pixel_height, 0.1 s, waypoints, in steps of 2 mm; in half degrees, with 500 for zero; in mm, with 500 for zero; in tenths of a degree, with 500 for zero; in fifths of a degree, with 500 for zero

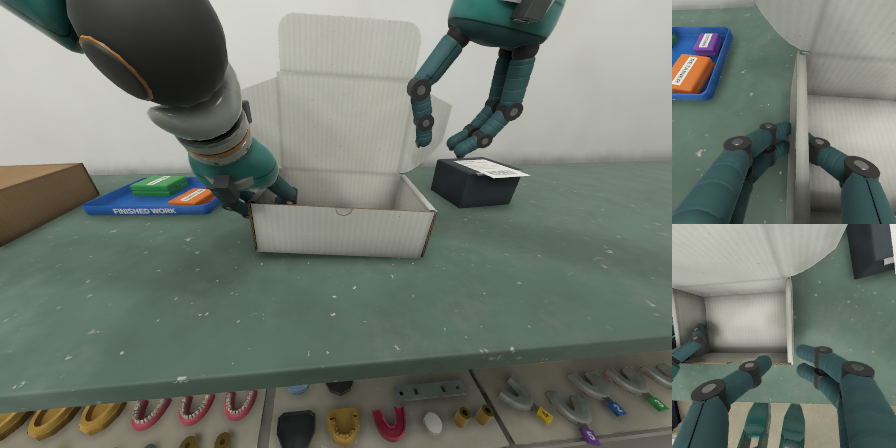R 127 43 280, -18 97 17, 98 17 2, 26, tips 0 -22 146, 12 21 146, -12 21 147. L -117 152 317, -6 78 63, 100 5 2, 4, tips 0 23 145, 12 1 146, -12 1 146. Base. Head 0 30. Camera 1062, 0 50 87, 100 0 0

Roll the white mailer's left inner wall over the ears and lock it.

R441136509500500500499t500500500i500500500m500500500 L260206454500500500497t500486496i500509496m500510496 B502529476 E502500
